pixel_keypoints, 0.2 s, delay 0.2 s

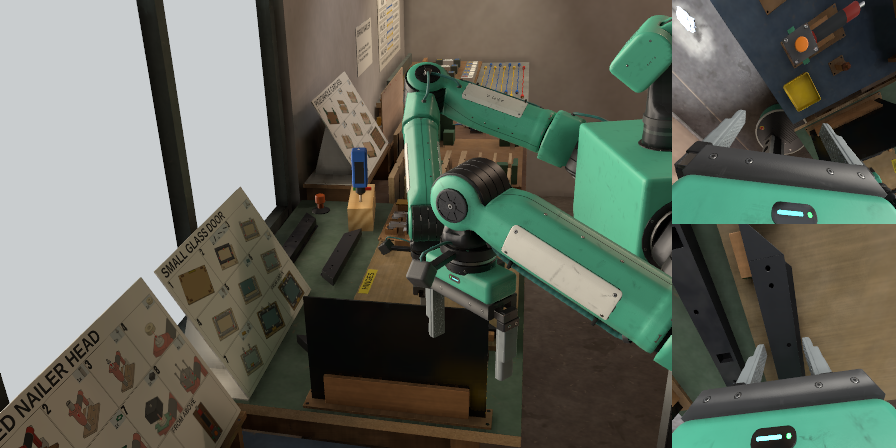R 195 188 1486, 6 91 41, 24 -41 88, 54. L 168 155 892, 7 91 41, -56 -31 77, 110. Base. Camera 821, -6 -91 -41

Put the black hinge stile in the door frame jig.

R579537473 L632556500
